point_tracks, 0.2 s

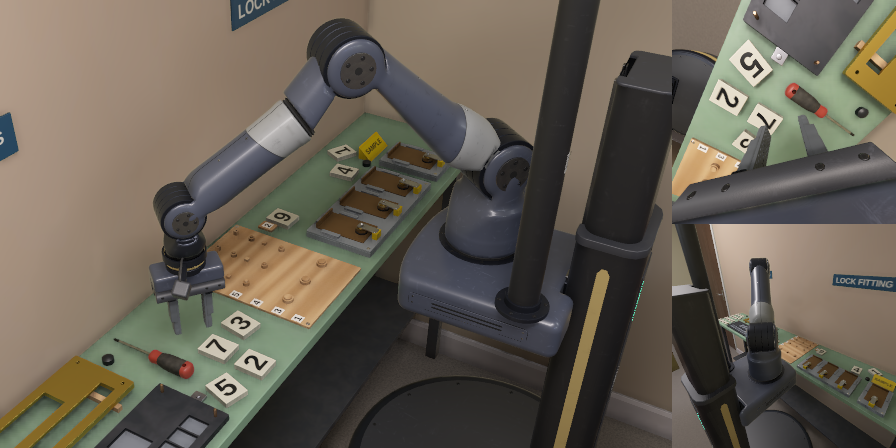R -239 163 1389, -1 82 57, -93 20 -31, 41. Base. Camera 1008, 2 -82 -57
0: (184.9, 263.7, 1.320)
1: (209.1, 316.6, 1.398)
2: (173.2, 325.3, 1.379)
base: (0.000, 0.000, 0.000)

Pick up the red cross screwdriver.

0: (170.9, 282.5, 1.310)
1: (193.5, 331.2, 1.395)
2: (162.6, 348.1, 1.361)
